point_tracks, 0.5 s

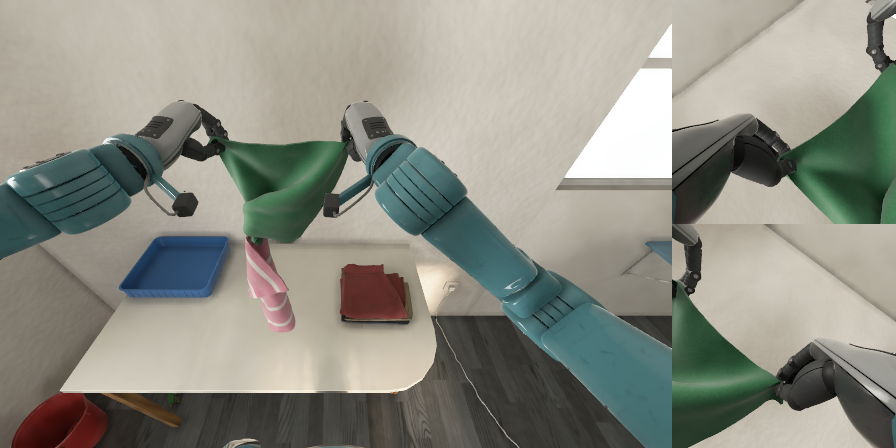R 25 -139 443, -16 -3 99, -13 -99 -5, 0, tips 14 46 121, 21 55 126, 4 54 124. L -206 -140 443, 16 -3 99, -14 99 5, 0, tips 17 -44 122, 21 -55 125, 4 -51 123. Base. Head 0 42. Camera 1011, 0 -74 -67
0: (369.2, 117.6, 0.324)
1: (349.8, 149.8, 0.443)
2: (348.3, 138.3, 0.442)
3: (0.014, 0.046, 0.121)
4: (0.021, 0.055, 0.126)
5: (0.004, 0.054, 0.124)
10: (160.4, 116.9, 0.325)
11: (217.3, 149.2, 0.444)
12: (218.6, 137.8, 0.443)
13: (0.017, -0.044, 0.122)
14: (0.021, -0.055, 0.125)
15: (0.004, -0.051, 0.123)
base: (0.000, 0.000, 0.000)
head: (0.000, 0.734)

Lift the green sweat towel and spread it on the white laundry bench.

0: (369.2, 117.5, 0.324)
1: (349.9, 149.8, 0.443)
2: (348.4, 138.3, 0.442)
3: (0.020, 0.076, 0.104)
4: (0.019, 0.030, 0.112)
5: (0.005, 0.044, 0.118)
10: (160.2, 116.8, 0.324)
11: (217.3, 149.1, 0.443)
12: (218.6, 137.7, 0.442)
13: (0.021, -0.076, 0.104)
14: (0.019, -0.030, 0.112)
15: (0.005, -0.043, 0.118)
